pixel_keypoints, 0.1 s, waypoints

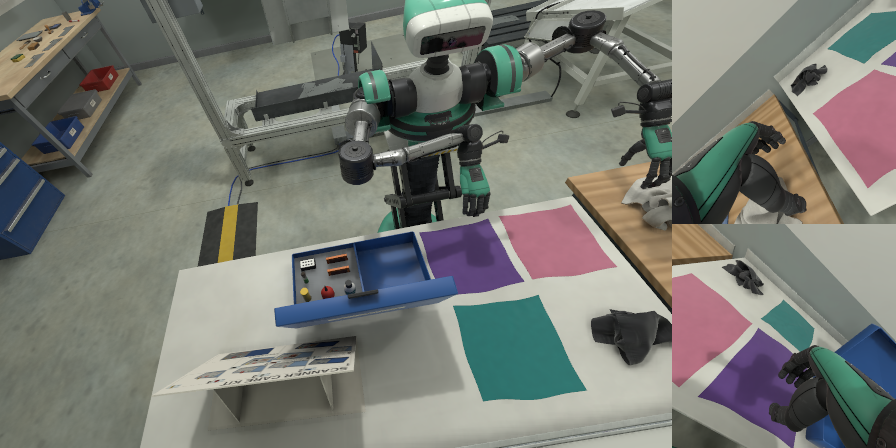R 429 -59 961, 13 62 78, 14 77 -63, 38, tips 15 20 124, 21 73 125, 4 73 126, -13 73 122, -28 76 109. L 877 -150 903, 15 61 78, -11 -77 62, 82, tips 15 2 125, 21 -95 126, 4 -96 125, -12 -96 122, -28 -98 106. Base. Camera 1781, -14 -61 -78

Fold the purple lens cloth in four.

R642431504629461506637484500t500499500i500500500m500500500r500500500l500499500 L815379504778413499799445508t500493500i500507500m500508500r500508500l500503501 B500500500
